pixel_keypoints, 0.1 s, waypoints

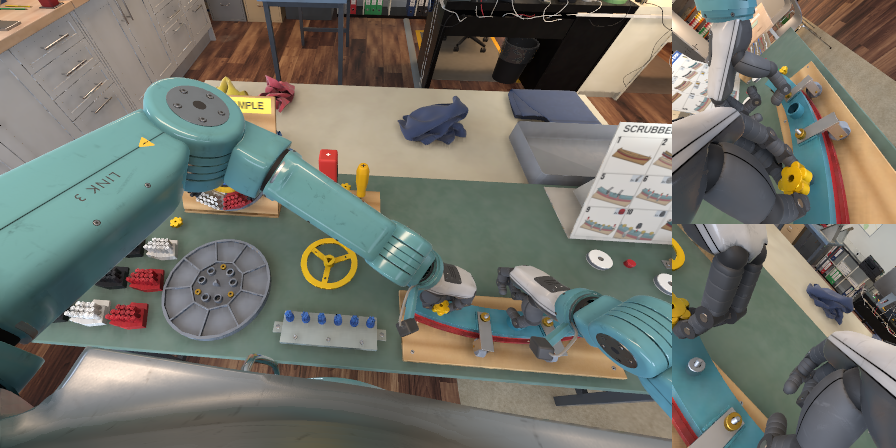R 324 152 531, 0 57 82, -4 -82 57, 13, tips 17 27 106, 17 67 108, 7 44 74. L 195 149 524, 4 57 82, -99 12 -4, 19, tips 16 -29 124, 24 -66 125, 7 -61 125. Base. Camera 650, 0 -58 -82

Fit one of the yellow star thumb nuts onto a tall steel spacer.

R704577499670631496662602502t500500500i500501501m500500499 L621577499594617500607615499t503483495i497513496m500505498 B507469520
